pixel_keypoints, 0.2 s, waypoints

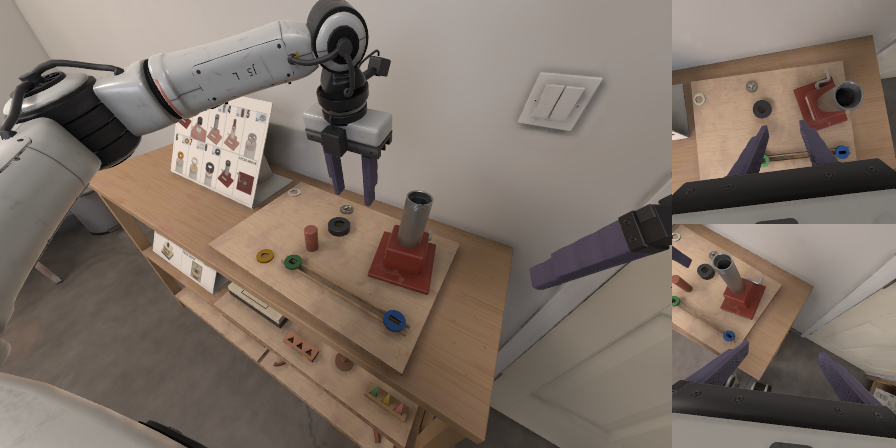R 292 65 263, 7 45 89, 98 12 -14, 128. L 35 -62 493, 14 59 80, 84 36 -41, 57. Base. Head 21 41. Camera 462, 0 -76 -65

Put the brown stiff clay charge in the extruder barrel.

R903525500700575500856608499 L483404560511477559483459551 B500500500 E500500
